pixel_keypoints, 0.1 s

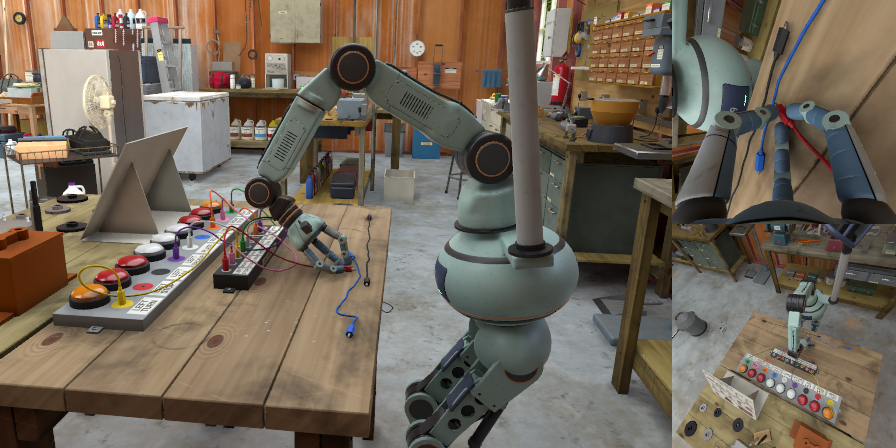R 15 95 1326, 73 68 -4, -61 69 39, 14, tips 0 -16 146, 13 4 145, -14 4 145. Base. Camera 464, 1 -96 -27

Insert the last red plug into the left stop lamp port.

R469510501510557502502569500t500525484i469486476m531486477
